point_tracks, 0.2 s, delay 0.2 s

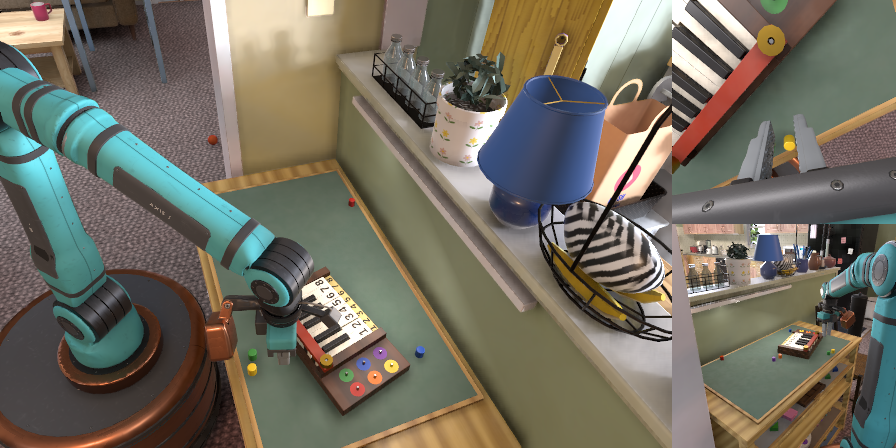R -96 235 868, -5 73 69, 5 69 -73, 22. Camera 863, 5 -73 -68
0: (281.1, 311.6, 0.785)
1: (283.4, 340.6, 0.883)
2: (282.7, 360.5, 0.852)

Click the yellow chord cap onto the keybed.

0: (244.8, 318.7, 0.806)
1: (249.9, 346.5, 0.903)
2: (249.4, 366.1, 0.873)
